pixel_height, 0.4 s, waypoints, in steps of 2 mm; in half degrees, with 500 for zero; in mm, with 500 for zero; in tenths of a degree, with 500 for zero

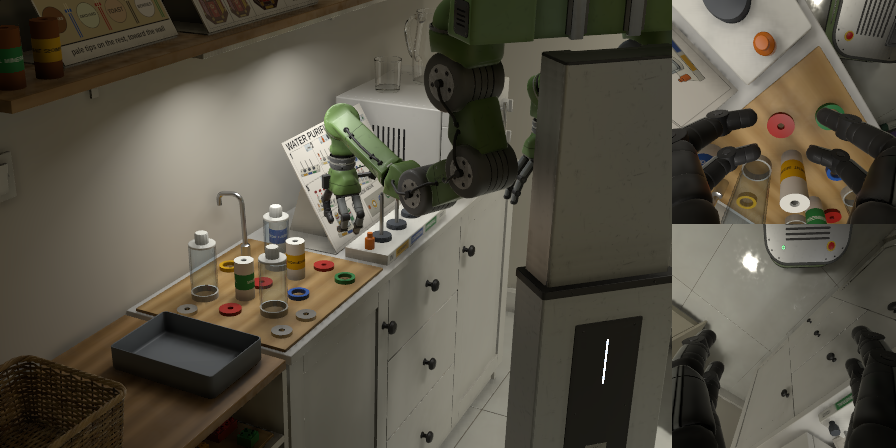R 474 777 2097, 0 100 0, -96 0 -27, 126, tips 18 -74 147, 18 74 147, -18 74 147, -18 -74 147. L 11 843 2054, 0 100 1, 36 1 -93, 52, tips 18 37 138, 18 -31 132, -18 -30 131, -18 30 131. Base. Camera 1749, 0 38 93, 100 1 0

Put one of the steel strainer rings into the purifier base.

R539193486500500500500 L315224470499511501493t500495494i500503499m500502500r500498500 B500500500
